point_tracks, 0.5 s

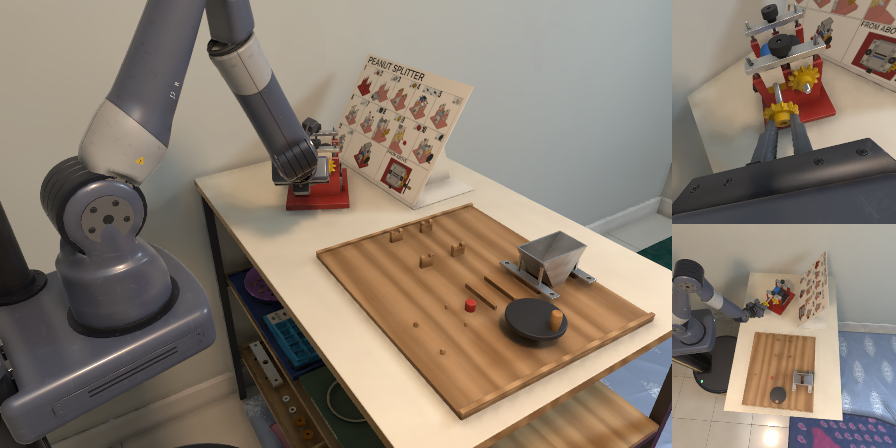R -68 -95 1106, 2 11 99, 100 -5 -2, 20. Base. Camera 1423, -3 -86 -51
0: (298.8, 167.6, 0.986)
1: (294.9, 180.0, 1.106)
2: (313.3, 179.0, 1.105)
base: (0.000, 0.000, 0.000)

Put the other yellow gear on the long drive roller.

0: (299.4, 165.6, 0.993)
1: (300.0, 177.8, 1.112)
2: (309.0, 177.4, 1.112)
